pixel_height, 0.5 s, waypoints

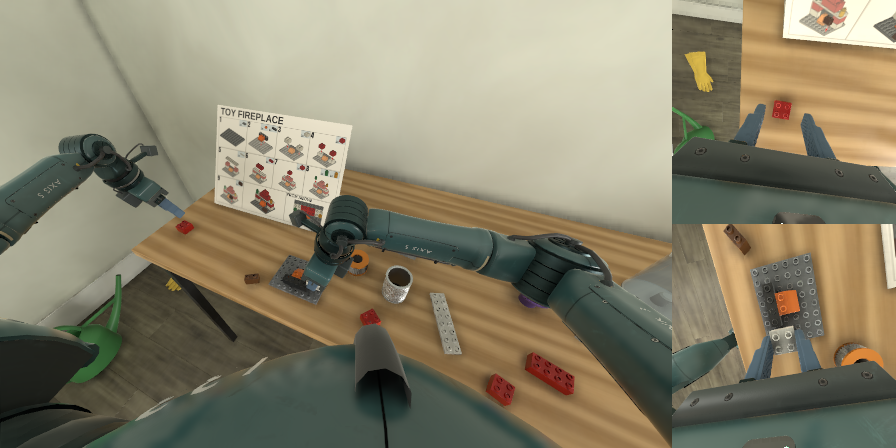R -43 442 274, -28 95 12, 39 0 92, 31. L -448 416 473, 16 95 27, 86 0 -51, 51. Base. Camera 499, 0 71 71, 100 0 0

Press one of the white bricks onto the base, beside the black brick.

R315279049500500500469 B500500500
